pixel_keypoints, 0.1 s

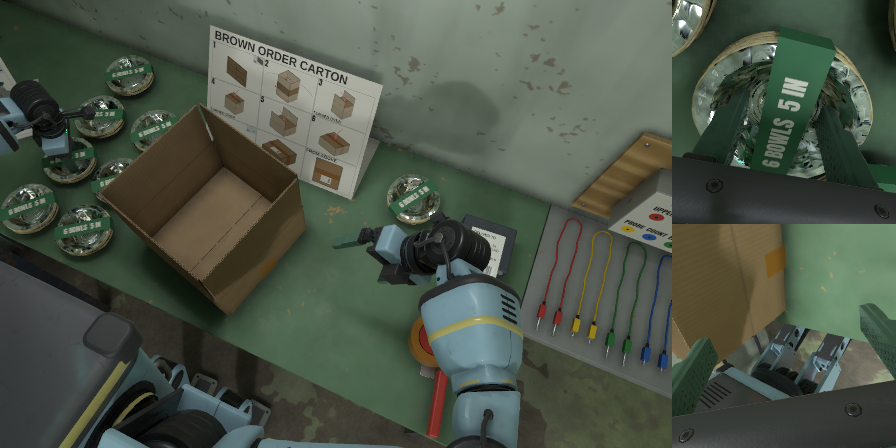R 48 66 845, -62 14 77, 69 56 46, 110. L -662 -167 1182, -12 43 89, 28 88 -39, 52. Base. Camera 1054, 0 -41 -91

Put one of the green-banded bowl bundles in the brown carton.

L217356500238410504236388496 B500500500
